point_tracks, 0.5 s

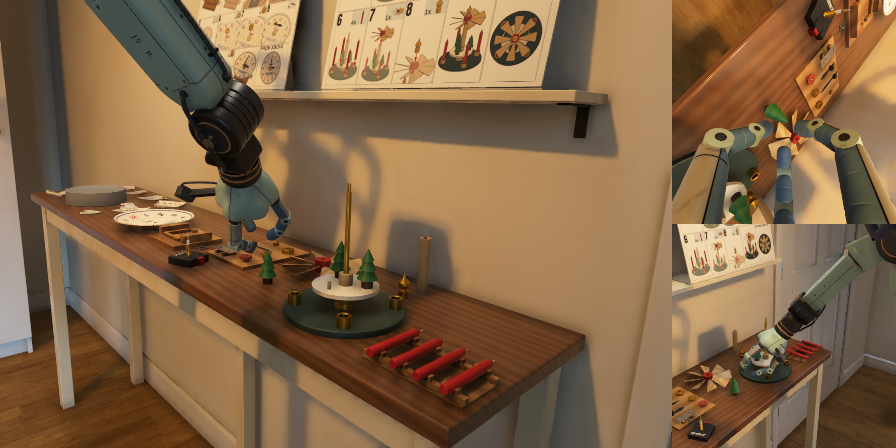R -131 17 831, 2 60 80, 43 -73 53, 29, tips 0 -23 147, 19 11 146, -19 11 146. Base. Camera 305, 4 -97 -22
0: (244.0, 186.2, 0.734)
1: (248.4, 244.5, 0.818)
2: (263.6, 222.8, 0.844)
3: (0.000, -0.023, 0.147)
4: (0.019, 0.011, 0.146)
5: (-0.019, 0.011, 0.146)
base: (0.000, 0.000, 0.000)

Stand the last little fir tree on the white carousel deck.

0: (241.0, 183.2, 0.756)
1: (252.6, 248.2, 0.824)
2: (262.6, 227.2, 0.856)
3: (0.000, -0.022, 0.146)
4: (0.020, 0.011, 0.147)
5: (-0.020, 0.012, 0.146)
